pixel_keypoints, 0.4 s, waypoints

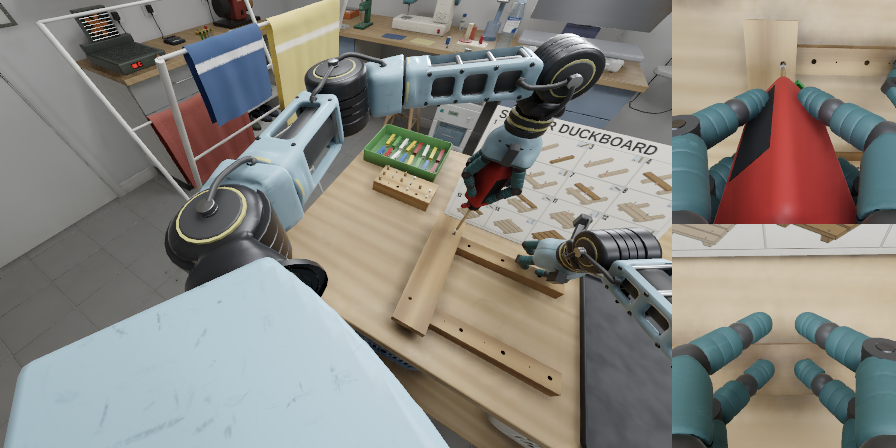R 468 89 572, 25 22 94, 85 41 -33, 14, tips 19 -15 131, 19 15 131, -19 15 131, -19 -15 131. L 303 -71 503, -1 63 78, 86 40 -32, 16, tips 20 16 129, 19 -17 130, -19 -17 130, -19 18 130. Base. Head 60 52. Camera 554, 0 -62 -78

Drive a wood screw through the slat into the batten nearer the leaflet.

R728550512687551511706563507t500500500i500500500m500506502r500494502 L676377526649456525638450516t498469481i500544465m500545465r500454464
